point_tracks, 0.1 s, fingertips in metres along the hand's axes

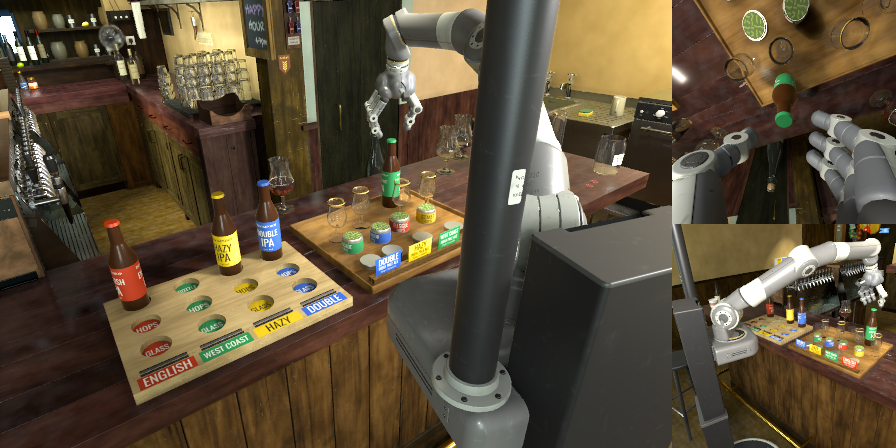R 168 -299 1325, 0 73 68, -99 9 -10, 69, tips 0 -47 176, 30 44 178, 0 45 178, -30 44 178. Base. Camera 622, -4 -89 -46
0: (394.4, 86.4, 1.243)
1: (405.2, 122.8, 1.329)
2: (376.4, 125.0, 1.320)
3 thumb: (0.000, -0.047, 0.176)
4 index: (0.030, 0.044, 0.178)
5 middle: (0.000, 0.045, 0.178)
6 ring: (-0.030, 0.044, 0.178)
base: (0.000, 0.000, 0.000)

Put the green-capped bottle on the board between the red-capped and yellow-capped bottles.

0: (394.3, 89.3, 1.246)
1: (405.0, 125.5, 1.333)
2: (376.5, 127.7, 1.324)
5 middle: (0.000, 0.044, 0.178)
